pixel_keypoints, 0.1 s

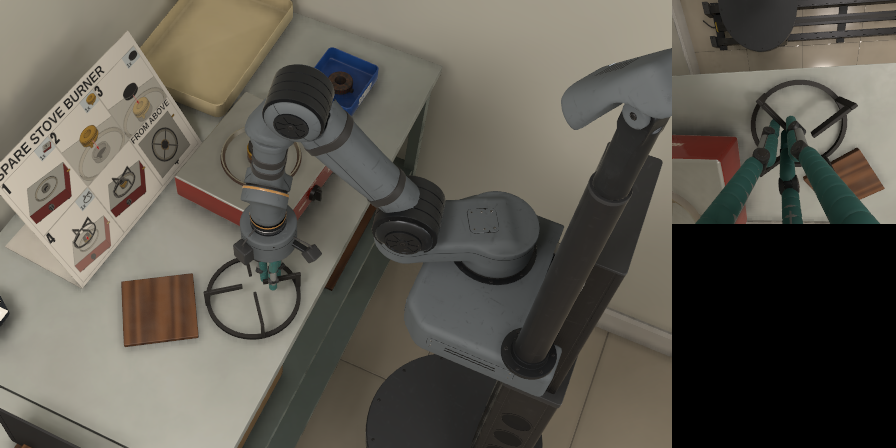R -124 104 1789, -3 55 83, 25 81 -53, 12. Base. Camera 1608, 4 -55 -83

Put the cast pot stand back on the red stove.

R433530500433572498436586502
